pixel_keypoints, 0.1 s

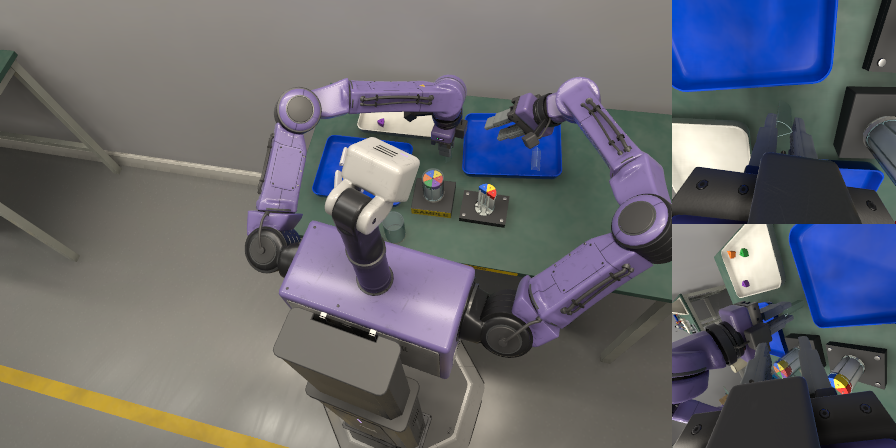R 370 -219 1263, -52 12 85, 77 50 40, 34. L 282 -195 1402, 18 42 89, -38 86 -33, 19. Base. Camera 1257, -17 -44 -88

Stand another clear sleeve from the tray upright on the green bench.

R703334500 L609343500606397499612374501 B500500500
